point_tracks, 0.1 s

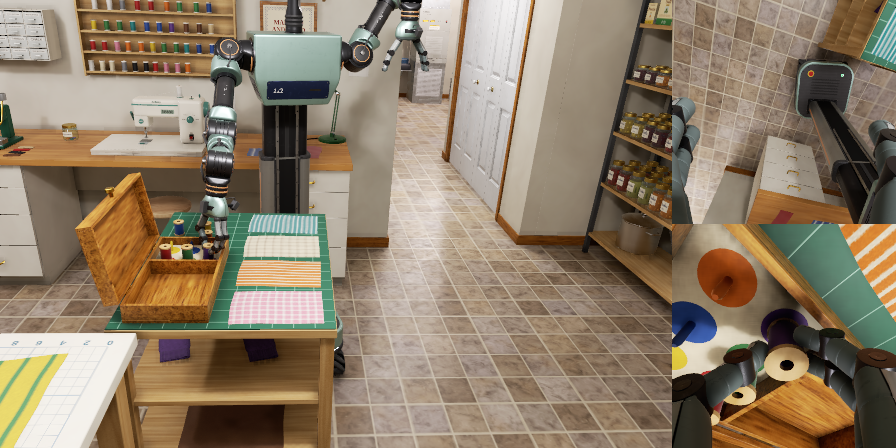R -353 63 1474, -17 96 22, 79 27 -55, 20, tips 0 -19 145, 12 15 147, -12 20 146. L 236 -533 1791, -4 92 40, -95 9 -29, 126, tips 0 75 145, 12 -74 147, -12 -74 147. Base. Camera 1582, 3 -92 -40
0: (213.7, 203.8, 1.448)
1: (204.0, 243.4, 1.485)
2: (213.4, 247.5, 1.464)
3: (0.000, -0.019, 0.145)
4: (0.012, 0.015, 0.147)
5: (-0.012, 0.020, 0.146)
10: (407.7, 28.3, 1.744)
11: (384.6, 65.9, 1.770)
12: (424.0, 65.8, 1.813)
13: (0.000, 0.075, 0.145)
14: (0.012, -0.074, 0.147)
15: (-0.012, -0.074, 0.147)
base: (0.000, 0.000, 0.000)

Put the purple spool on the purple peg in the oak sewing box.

0: (213.8, 203.8, 1.448)
1: (205.6, 244.1, 1.482)
2: (211.8, 246.8, 1.468)
3: (0.000, -0.018, 0.144)
4: (0.012, 0.015, 0.146)
5: (-0.012, 0.019, 0.146)
10: (407.8, 28.3, 1.744)
11: (384.7, 66.0, 1.770)
12: (424.1, 65.8, 1.813)
